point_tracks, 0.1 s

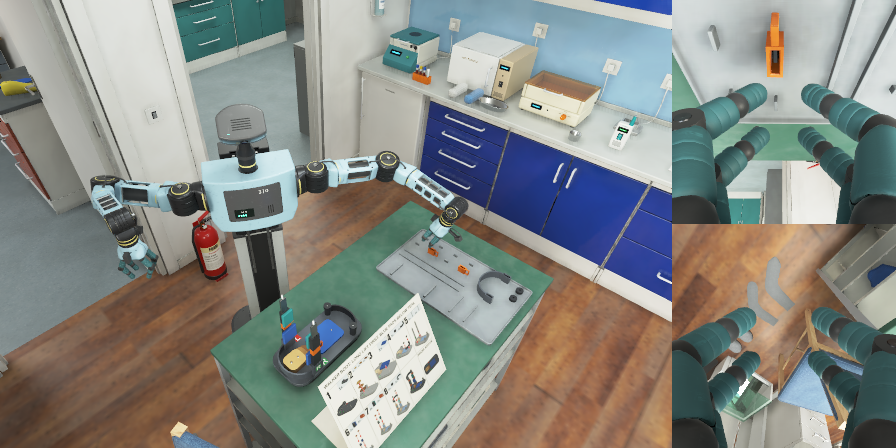R -638 154 1445, 1 74 67, 100 -1 0, 37, tips 19 -27 132, 19 27 131, -19 27 131, -19 -27 131. L 380 63 1768, -26 54 80, -68 49 -55, 23, tips 19 19 131, 19 -19 131, -19 -19 131, -19 19 131. Base. Camera 1314, -1 -74 -67
0: (129.5, 244.0, 1.364)
1: (132.4, 270.0, 1.445)
2: (149.8, 269.8, 1.445)
3: (0.019, -0.027, 0.132)
4: (0.019, 0.027, 0.131)
5: (-0.019, 0.027, 0.131)
6: (-0.019, -0.027, 0.131)
10: (442.8, 222.4, 1.672)
11: (426.3, 241.3, 1.756)
12: (432.3, 236.0, 1.779)
13: (0.019, 0.019, 0.131)
14: (0.019, -0.019, 0.131)
15: (-0.019, -0.019, 0.131)
16: (-0.019, 0.019, 0.131)
base: (0.000, 0.000, 0.000)

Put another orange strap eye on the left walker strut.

0: (129.4, 244.1, 1.364)
1: (132.4, 270.1, 1.445)
2: (149.8, 269.9, 1.445)
10: (442.8, 224.4, 1.687)
11: (426.9, 243.0, 1.772)
12: (433.0, 237.7, 1.795)
13: (0.019, 0.020, 0.131)
14: (0.019, -0.020, 0.131)
